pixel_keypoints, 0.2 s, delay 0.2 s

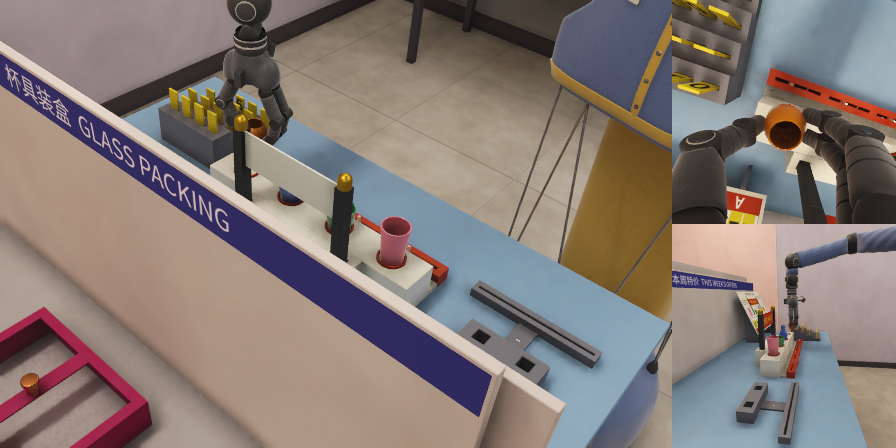R -161 -182 1419, -5 75 66, 90 32 -30, 44, tips 0 -34 177, 15 32 178, -15 33 178. Base. Camera 942, 6 -75 -65

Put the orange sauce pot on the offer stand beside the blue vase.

R407303486401376488419391486t500508498i500493499m500493499 B500500500
